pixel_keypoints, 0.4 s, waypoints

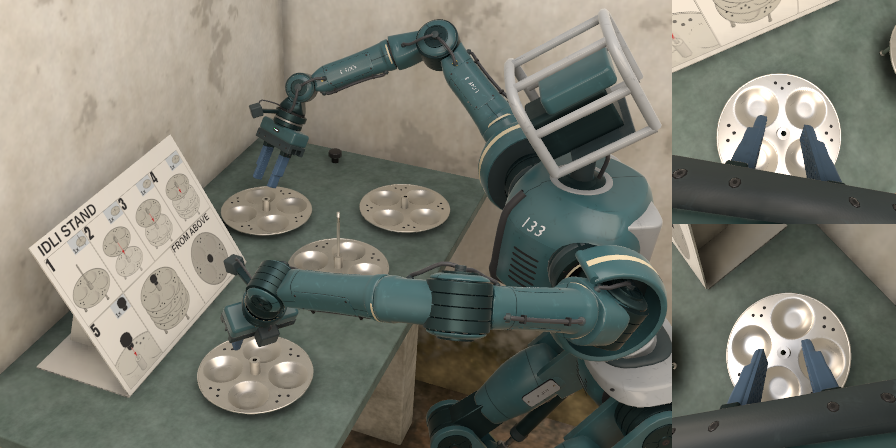R -151 -100 1988, -38 90 19, -65 -41 63, 40. L -143 190 1540, -23 48 85, 90 -23 37, 40. Base. Camera 1090, 0 -84 -55

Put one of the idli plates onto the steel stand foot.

R451390513439474513422457512 L426626500 B500500500
